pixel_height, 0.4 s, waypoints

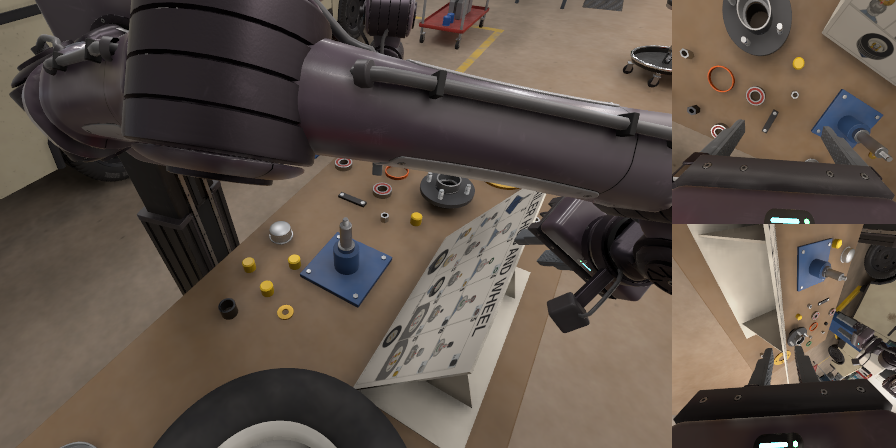R 246 372 318, -9 75 66, -72 -50 48, 30. L 80 484 701, 0 100 0, -16 0 -99, 110. Base. Camera 664, -3 71 71, 100 4 0

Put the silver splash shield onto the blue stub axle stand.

R538247294500500500500 L379152180 B500500500
